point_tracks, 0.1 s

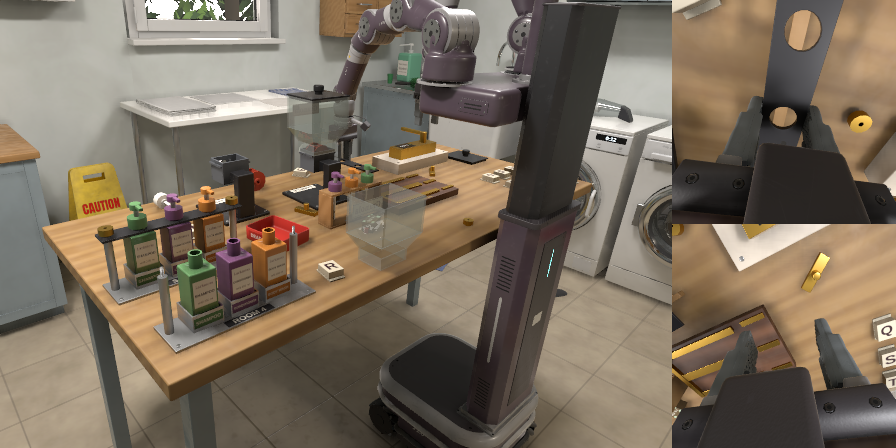R 308 -351 1628, -4 92 40, 88 -16 45, 60. L 20 -223 1658, -4 91 41, 70 -27 66, 42. Base. Camera 521, 3 -92 -40
0: (429.6, 83.4, 1.580)
1: (416.1, 120.6, 1.610)
2: (434.7, 119.1, 1.645)
10: (342.3, 124.2, 1.609)
11: (346.9, 157.0, 1.679)
12: (334.6, 160.3, 1.638)
base: (0.000, 0.000, 0.000)

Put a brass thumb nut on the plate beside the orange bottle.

0: (429.7, 83.4, 1.579)
1: (416.2, 120.5, 1.610)
2: (434.8, 119.1, 1.645)
10: (344.6, 107.6, 1.577)
11: (348.4, 142.1, 1.643)
12: (337.8, 144.6, 1.608)
